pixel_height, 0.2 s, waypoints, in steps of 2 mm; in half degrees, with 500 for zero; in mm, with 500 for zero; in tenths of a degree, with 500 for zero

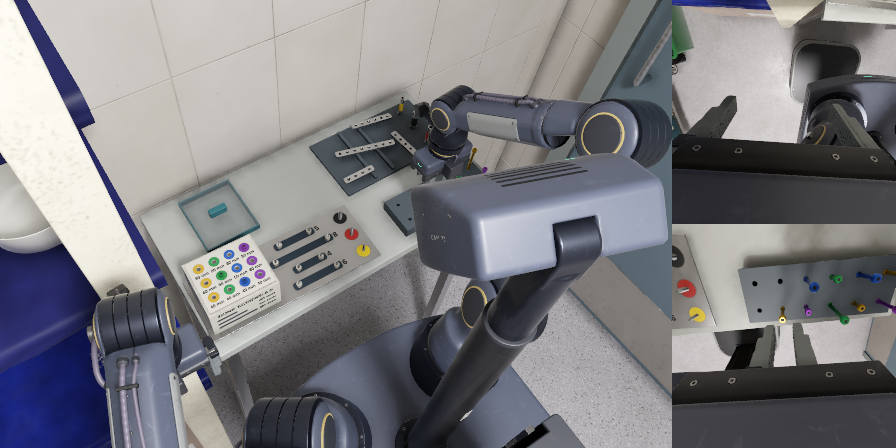R 238 964 722, 0 100 0, 84 0 54, 20. L -194 820 252, 0 100 0, 86 0 52, 110. Base. Camera 1944, 3 84 54, 100 -4 0

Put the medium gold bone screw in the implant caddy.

R431185490 L174386562 B500500500
